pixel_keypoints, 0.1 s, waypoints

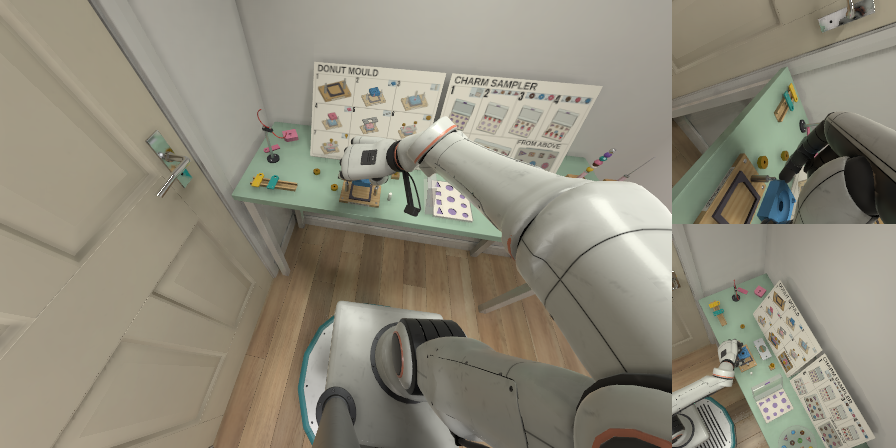R 76 -133 672, 11 1 99, -98 -16 11, 31, tips 21 30 176, 21 102 178, 9 64 89, -15 61 80, -31 59 73. Base. Camera 584, 0 -55 -83

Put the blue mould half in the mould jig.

R524416498530433500518431497t501519496i502481496m500499501r500500500l501500500 B500500500
